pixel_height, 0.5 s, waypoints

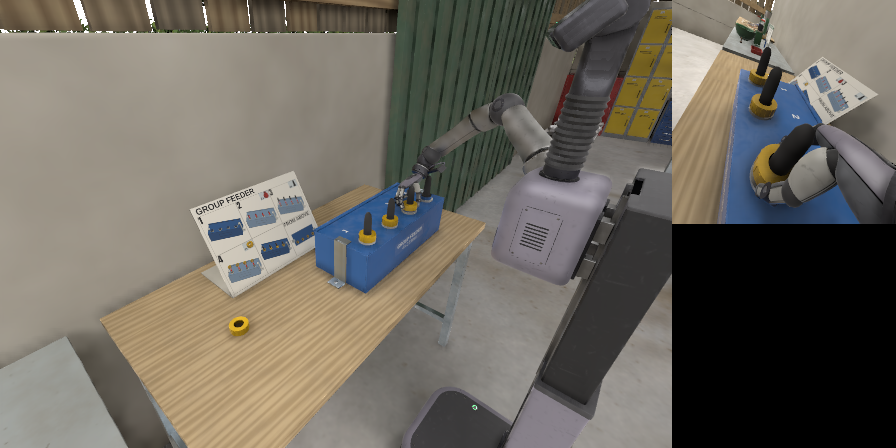R 265 537 1061, 7 93 -37, -98 0 -19, 45, tips 14 9 105, 21 66 105, 6 67 106, -8 34 50. Base. Camera 713, 0 50 86, 100 0 0

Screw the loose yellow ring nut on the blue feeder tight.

R409204176500626499486t500520497i498488498m500487497r500501497 B500500500
